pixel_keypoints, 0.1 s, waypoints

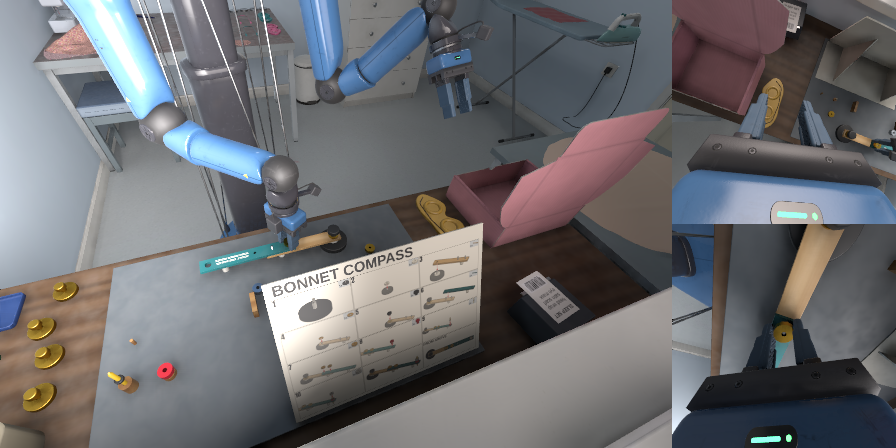R -124 44 786, -4 66 75, 78 49 -39, 27. L 288 -270 713, 29 92 26, -85 37 -38, 45. Base. Camera 689, 4 -66 -75

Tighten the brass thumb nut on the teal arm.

R448477501451520496453528506 L610250501610335501629325501
